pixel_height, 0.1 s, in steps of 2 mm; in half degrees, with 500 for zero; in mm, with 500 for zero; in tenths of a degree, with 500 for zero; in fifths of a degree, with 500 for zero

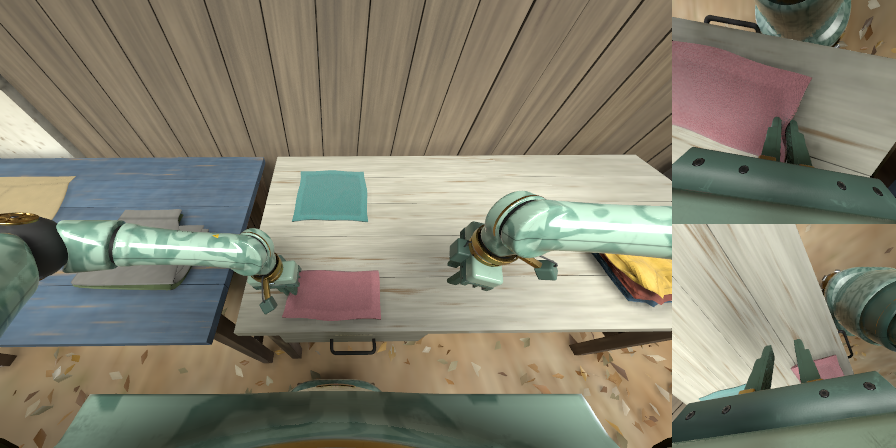R 257 449 217, -1 99 14, -27 13 -96, 29. L -121 582 228, 23 97 1, -97 23 2, 9. Base. Head 0 52. Camera 1380, 0 79 61, 100 0 0

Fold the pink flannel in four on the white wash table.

R453271466 L291289398500500500497 B500500500
